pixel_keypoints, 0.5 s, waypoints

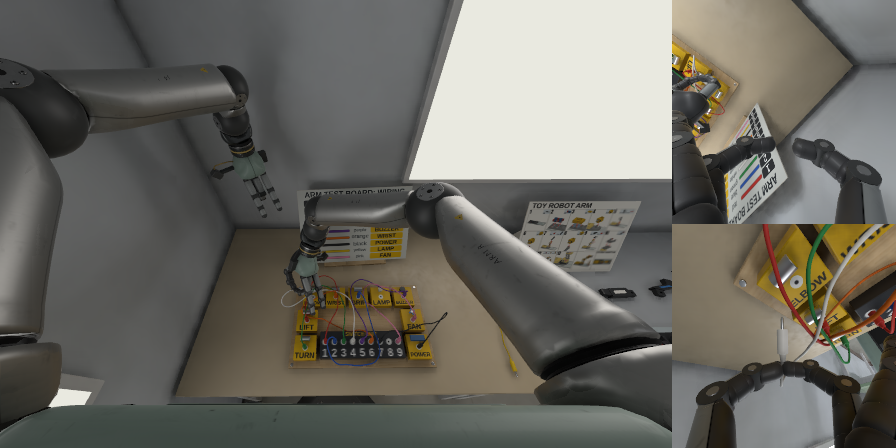R -132 213 719, -33 88 35, 73 47 -50, 0, tips 0 -10 129, 23 103 128, 0 5 132, -23 103 128. L -238 -92 692, 1 65 76, -57 -62 54, 16, tips 0 18 129, 23 -103 129, 0 -16 131, -23 -103 129. Base. Head 0 49. Camera 802, 0 -66 -76

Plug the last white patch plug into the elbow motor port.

R480560532466601531470606532t500508495i500500501m500486491r500500500 L411404500421450496425458503t500501500i500500500m500500500r500500500 B500500500 E501500
